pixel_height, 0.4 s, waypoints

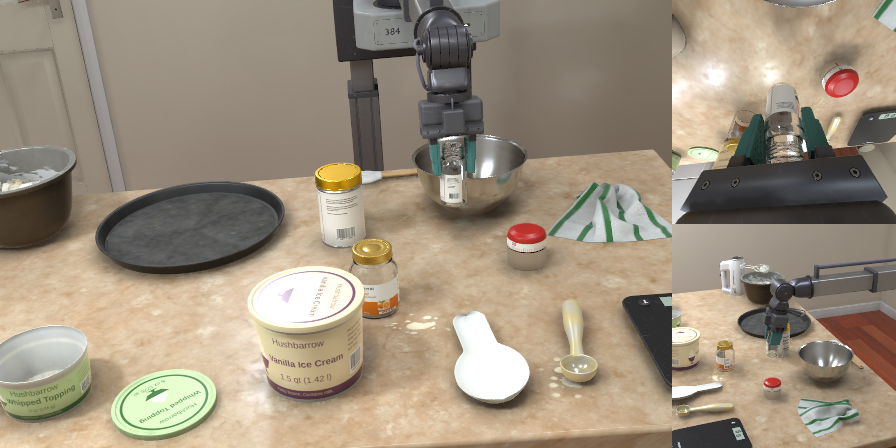R 139 549 1286, 0 98 -19, 100 0 1, 42. Camera 715, -4 44 90, 100 9 0

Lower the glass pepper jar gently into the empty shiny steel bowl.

R452154182501500500492
